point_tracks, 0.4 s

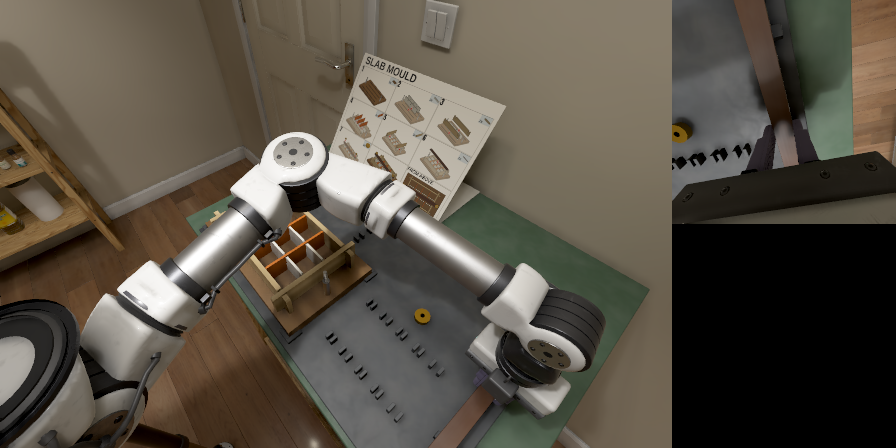R 246 260 497, 4 67 74, 64 55 -53, 25. Base. Camera 596, -4 -67 -74
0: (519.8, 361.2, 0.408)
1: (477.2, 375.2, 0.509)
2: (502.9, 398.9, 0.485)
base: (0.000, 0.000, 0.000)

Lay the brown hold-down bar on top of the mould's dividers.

0: (504.0, 323.1, 0.383)
1: (470.3, 351.6, 0.478)
2: (480.8, 363.1, 0.466)
